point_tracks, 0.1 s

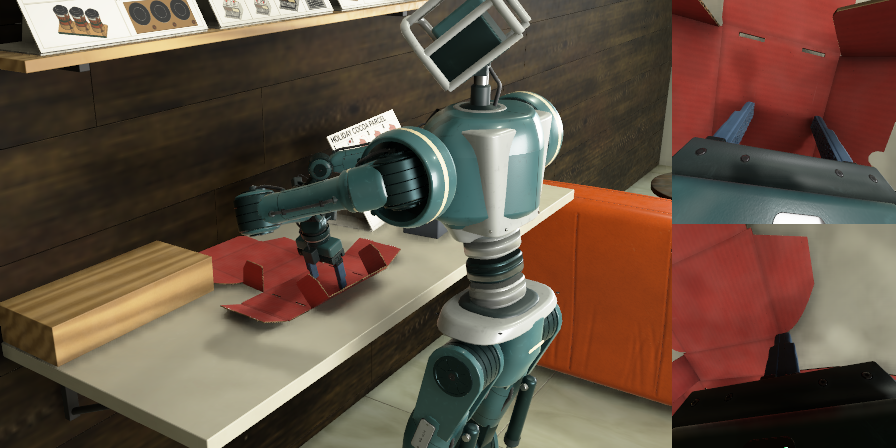R -87 42 2162, -22 91 35, 63 -14 76, 0. L -19 134 2002, 20 81 54, 77 21 -60, 80. Base. Camera 830, -1 -94 -34
0: (312.0, 197.2, 2.120)
1: (299.8, 239.4, 2.154)
2: (304.8, 238.2, 2.169)
10: (316.6, 238.1, 1.937)
11: (342.8, 282.4, 1.972)
12: (311.9, 272.3, 2.032)
base: (0.000, 0.000, 0.000)

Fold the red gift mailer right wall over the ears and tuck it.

0: (318.4, 194.7, 2.103)
1: (305.2, 236.9, 2.137)
2: (310.3, 235.8, 2.153)
10: (316.9, 242.4, 1.940)
11: (342.9, 286.8, 1.975)
12: (311.8, 276.5, 2.035)
